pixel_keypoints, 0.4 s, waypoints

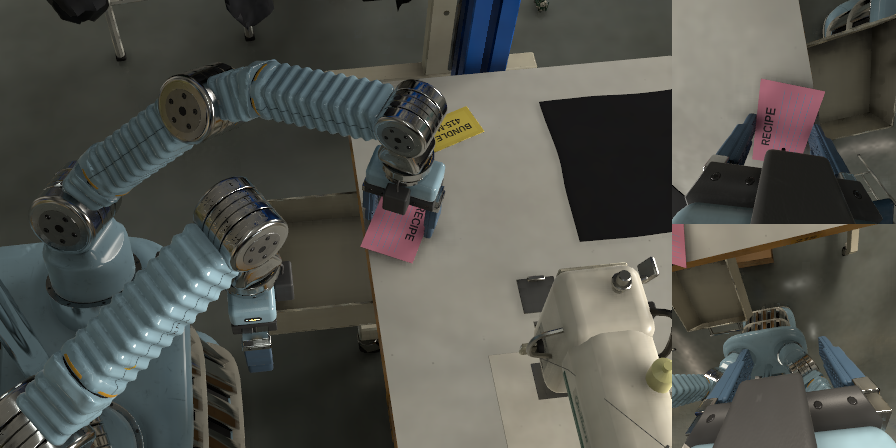R -93 116 1152, 0 52 85, 11 85 -52, 94. L 91 -10 1373, 0 52 85, -94 -29 18, 76. Camera 1964, -1 -52 -85

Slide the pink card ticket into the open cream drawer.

R413573500418582500424712500 L480433499449509491514500508
